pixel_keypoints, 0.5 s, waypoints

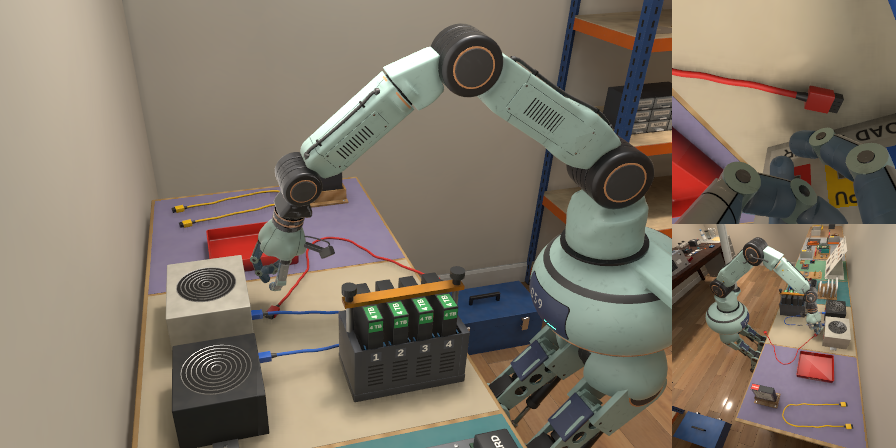R -129 112 1206, -25 77 59, -67 31 -68, 20, tips 0 28 100, 11 7 146, -12 5 147. Base. Camera 757, -2 -87 -49

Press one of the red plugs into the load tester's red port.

R447509525442585501432593501t500499499i500501500m500500500 B500500500
